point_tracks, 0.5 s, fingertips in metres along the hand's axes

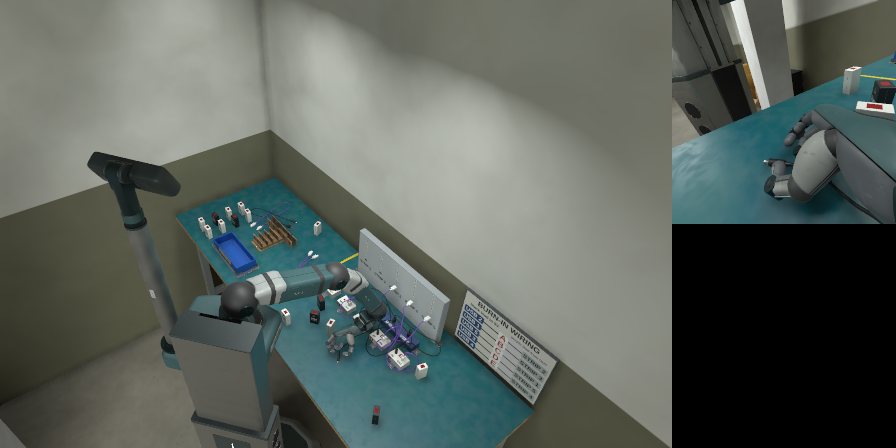R 9 517 1865, -22 96 -15, -96 -19 20, 15, tips 17 26 106, 17 68 107, 6 43 74. Base. Camera 1617, 1 -76 -65
0: (343.7, 324.2, 1.883)
1: (341.5, 355.6, 1.861)
2: (332.9, 353.5, 1.868)
3 thumb: (0.017, 0.026, 0.106)
4 index: (0.017, 0.068, 0.107)
5 middle: (0.006, 0.043, 0.074)
base: (0.000, 0.000, 0.000)

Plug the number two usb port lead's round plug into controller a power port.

0: (342.1, 328.9, 1.889)
1: (339.7, 360.3, 1.868)
2: (331.2, 358.1, 1.875)
3 thumb: (0.017, 0.025, 0.106)
